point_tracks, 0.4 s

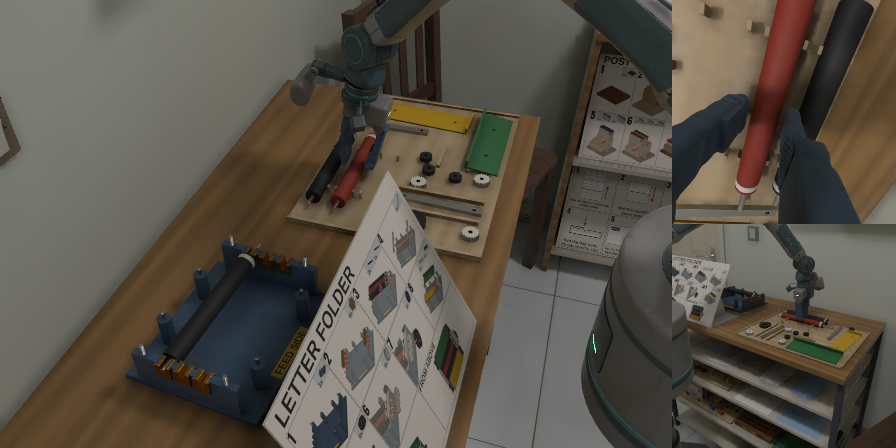R 26 -133 1335, -13 71 69, -93 -32 16, 35. Base. Camera 816, -3 -76 -65
0: (357.3, 105.0, 1.252)
1: (361.1, 159.9, 1.330)
2: (335.0, 151.3, 1.339)
base: (0.000, 0.000, 0.000)

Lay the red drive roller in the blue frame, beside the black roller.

0: (357.4, 112.6, 1.263)
1: (361.1, 166.6, 1.341)
2: (335.2, 158.1, 1.350)
